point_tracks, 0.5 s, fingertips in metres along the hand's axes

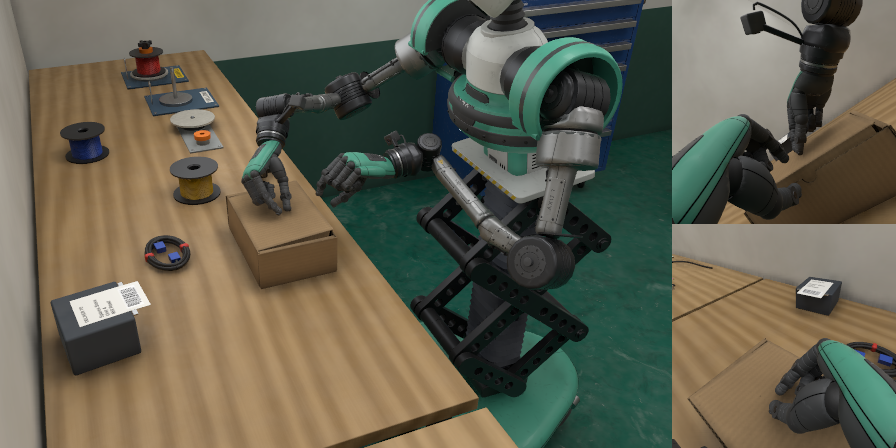R -109 -34 1332, 43 90 1, -72 35 -60, 0, tips 15 34 125, 16 56 125, 6 43 74, -10 40 66, -21 39 59. L -14 -57 1360, -65 74 16, 66 46 59, 15, tips 15 -26 124, 15 -68 125, 7 -44 75, -10 -40 66, -22 -39 59. Base. Camera 768, 0 -85 -52
0: (253.3, 150.9, 1.332)
1: (283.6, 204.1, 1.338)
2: (275.6, 207.6, 1.326)
3 thumb: (0.015, 0.034, 0.125)
4 index: (0.016, 0.056, 0.125)
5 middle: (0.006, 0.043, 0.074)
6 ring: (-0.010, 0.040, 0.066)
7 little: (-0.021, 0.039, 0.059)
10: (367.3, 149.5, 1.341)
11: (333.7, 198.8, 1.370)
12: (321.9, 190.3, 1.349)
13 thumb: (0.015, -0.026, 0.124)
14 index: (0.015, -0.068, 0.125)
15 middle: (0.007, -0.044, 0.075)
16 ring: (-0.010, -0.040, 0.066)
17 little: (-0.022, -0.039, 0.059)
base: (0.000, 0.000, 0.000)

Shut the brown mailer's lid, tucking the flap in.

0: (253.4, 156.6, 1.338)
1: (283.5, 209.6, 1.345)
2: (275.5, 213.1, 1.333)
3 thumb: (0.013, 0.036, 0.125)
4 index: (0.016, 0.056, 0.126)
10: (326.9, 156.2, 1.269)
11: (292.7, 208.6, 1.298)
12: (279.7, 199.9, 1.276)
13 thumb: (0.015, -0.026, 0.125)
16 ring: (-0.010, -0.040, 0.067)
17 little: (-0.021, -0.039, 0.059)
